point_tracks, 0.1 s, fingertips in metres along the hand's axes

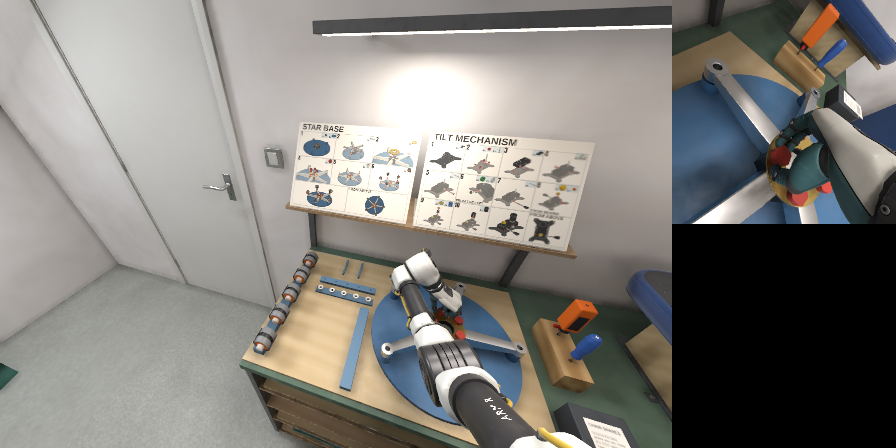R 358 295 800, -1 82 58, 96 17 -24, 23, tips 15 28 124, 24 67 125, 5 66 125, -10 43 56, -22 42 51. Base. Head -13 35. Camera 817, 0 -81 -58
0: (450.8, 286.7, 0.731)
1: (433.9, 308.4, 0.805)
2: (447.4, 311.8, 0.795)
3 thumb: (0.015, 0.028, 0.124)
4 index: (0.024, 0.067, 0.125)
5 middle: (0.005, 0.066, 0.125)
6 ring: (-0.010, 0.043, 0.056)
7 little: (-0.022, 0.042, 0.051)
base: (0.000, 0.000, 0.000)
head: (-0.222, 0.614)

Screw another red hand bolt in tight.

0: (451.2, 286.9, 0.730)
1: (434.2, 310.5, 0.798)
2: (447.6, 309.7, 0.801)
3 thumb: (0.015, 0.027, 0.124)
4 index: (0.024, 0.068, 0.125)
5 middle: (0.006, 0.067, 0.125)
6 ring: (-0.010, 0.042, 0.057)
